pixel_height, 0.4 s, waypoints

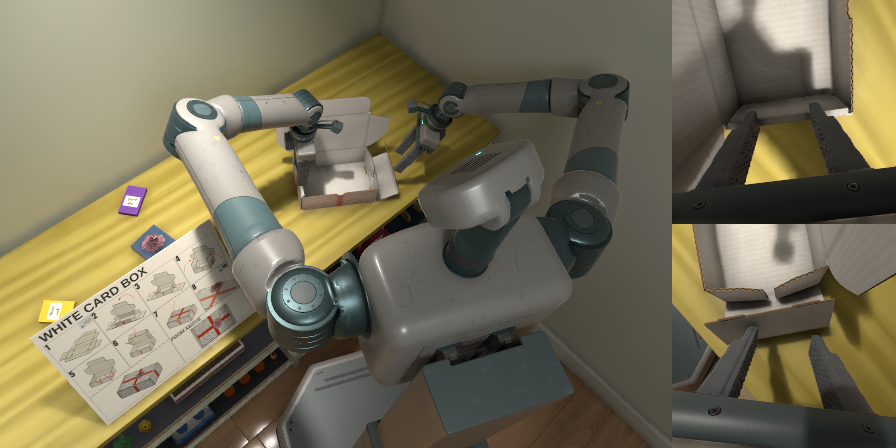R 291 1282 959, -36 93 -4, 13 9 99, 59. L 10 1285 901, -1 100 0, 20 0 -98, 58. Base. Camera 1367, 7 86 50, 100 -8 0

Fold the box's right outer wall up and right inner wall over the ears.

R384158087486515501499 L299174065500500500500 B500500500
